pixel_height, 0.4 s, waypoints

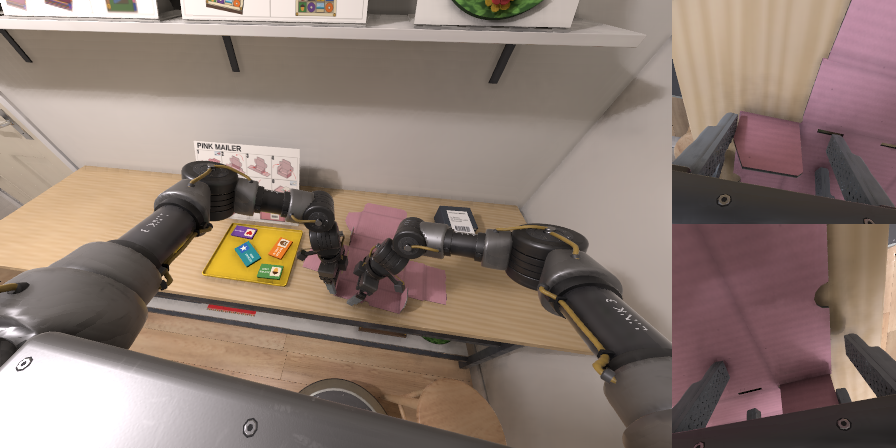R 64 680 333, -38 92 7, -29 -5 -96, 109. L 3 664 351, 15 99 -5, 28 0 96, 85. Base. Head 11 49. Camera 701, 0 75 66, 100 0 0

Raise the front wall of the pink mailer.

R355285014497500500501 L337270053500500500499 B500500500
